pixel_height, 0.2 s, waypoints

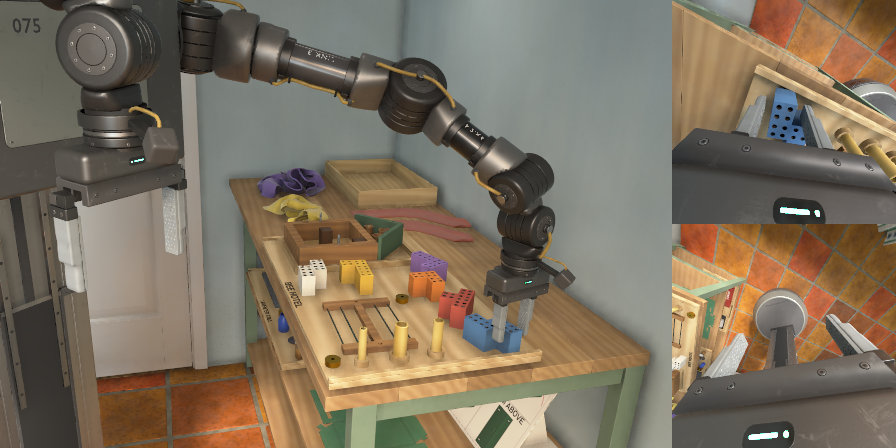R -203 246 580, 0 100 0, -56 0 -83, 110. L 333 537 985, 0 100 0, -87 0 -49, 49. Base. Camera 593, 1 33 94, 100 -3 0

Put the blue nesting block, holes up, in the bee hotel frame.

R128258347 L510329058500499500460 B500500500
